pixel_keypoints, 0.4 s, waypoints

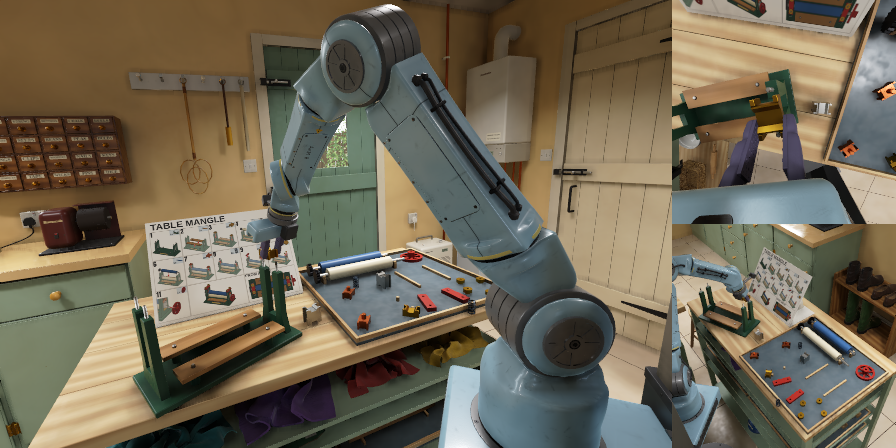R -146 62 761, -26 83 50, 69 -20 69, 27. Base. Camera 1291, -6 -98 -21

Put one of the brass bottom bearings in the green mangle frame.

R449486506437549518444546493
